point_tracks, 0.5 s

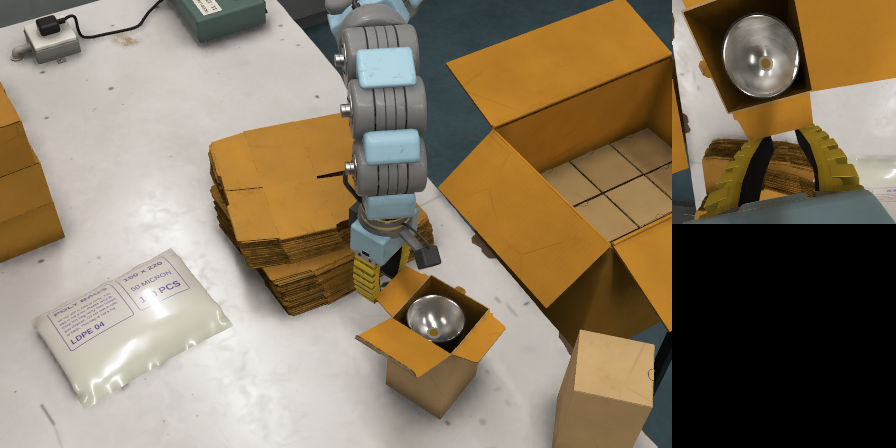R 61 80 1253, -1 67 74, -62 58 -53, 31. Base. Camera 1139, 0 -67 -74
0: (384.0, 222.3, 1.164)
1: (390.9, 269.9, 1.267)
2: (368.8, 293.0, 1.240)
base: (0.000, 0.000, 0.000)

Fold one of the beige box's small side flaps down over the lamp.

0: (408.9, 217.3, 1.123)
1: (414.1, 267.1, 1.226)
2: (392.1, 290.4, 1.199)
